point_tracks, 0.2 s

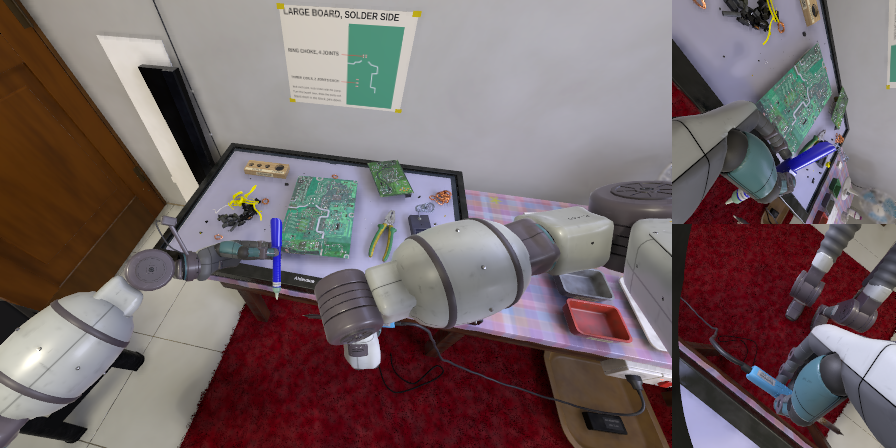R 69 222 599, 14 -5 99, 1 100 5, 13, tips 20 42 153, 31 74 154, 6 76 155. L -157 67 658, 100 -1 3, 3 1 -100, 19, tips 21 -39 153, 30 -80 155, 6 -78 154. Base. Head 0 52. Camera 1322, 0 -62 -78
0: (364.1, 349.3, 0.481)
1: (365.6, 314.5, 0.599)
2: (365.6, 328.8, 0.600)
3: (0.020, 0.042, 0.153)
4: (0.031, 0.074, 0.154)
5: (0.006, 0.076, 0.155)
10: (222.1, 251.1, 0.655)
11: (269.7, 251.2, 0.639)
12: (272.9, 249.5, 0.678)
13: (0.021, -0.039, 0.153)
14: (0.030, -0.080, 0.155)
15: (0.006, -0.078, 0.154)
base: (0.000, 0.000, 0.000)
head: (-0.001, 0.902)

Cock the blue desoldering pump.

0: (353.0, 371.9, 0.484)
1: (356.1, 336.1, 0.603)
2: (355.8, 344.7, 0.604)
3: (0.022, 0.071, 0.141)
4: (0.030, 0.056, 0.147)
5: (0.006, 0.065, 0.150)
10: (225.8, 264.5, 0.654)
11: (273.9, 264.4, 0.644)
12: (275.9, 264.3, 0.668)
13: (0.022, -0.053, 0.149)
14: (0.030, -0.071, 0.153)
15: (0.006, -0.072, 0.152)
